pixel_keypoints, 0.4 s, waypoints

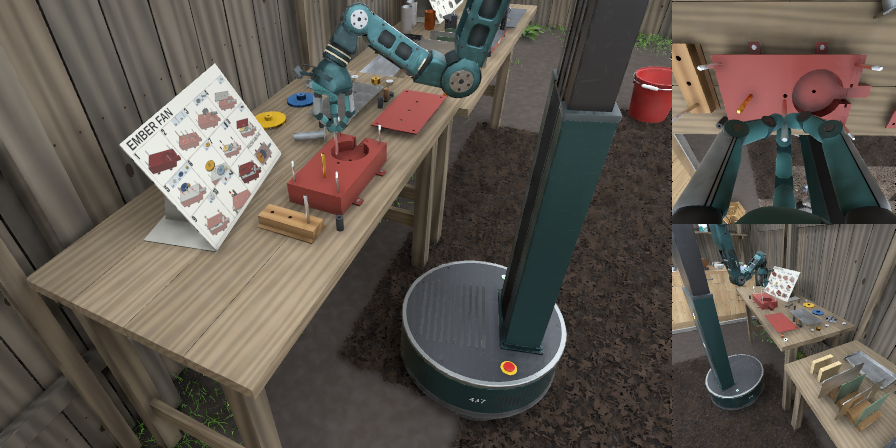R -2 -239 1159, 6 77 63, 85 -37 38, 3, tips 0 -9 152, 9 5 152, -8 5 152. Base. Camera 1543, -6 -77 -64

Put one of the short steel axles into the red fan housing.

R496292511497363512502360509t500507496i490494494m510495494
